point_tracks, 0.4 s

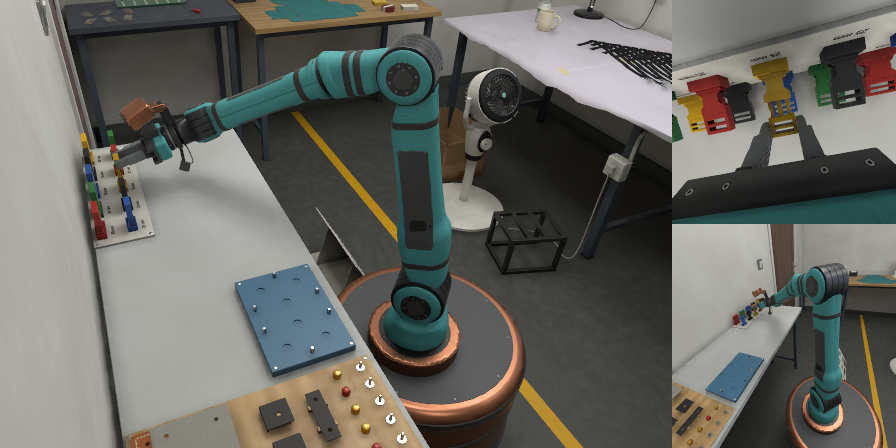R -530 -159 1320, -89 43 -15, 39 57 -72, 34. Base. Camera 1632, 4 -80 -60
0: (164.7, 138.3, 1.338)
1: (117.7, 153.0, 1.339)
2: (120.0, 163.6, 1.301)
base: (0.000, 0.000, 0.000)

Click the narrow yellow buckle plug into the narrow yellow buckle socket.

0: (166.3, 147.1, 1.353)
1: (120.0, 162.6, 1.351)
2: (121.9, 171.3, 1.320)
